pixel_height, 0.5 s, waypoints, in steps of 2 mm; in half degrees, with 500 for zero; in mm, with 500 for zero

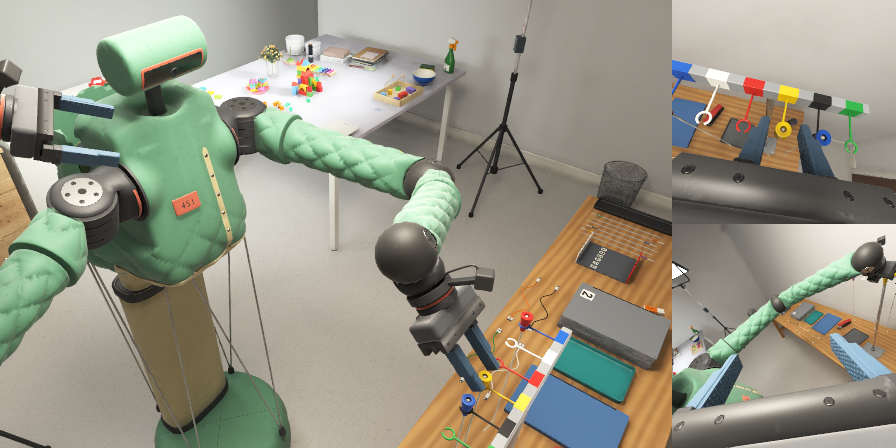R -344 365 696, 84 39 38, 34 18 -92, 110. L 211 625 460, 54 71 -44, -64 0 -77, 36. Camera 2061, 0 61 79, 100 0 0

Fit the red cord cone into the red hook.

R106133848500500500500 L479344729500500500500
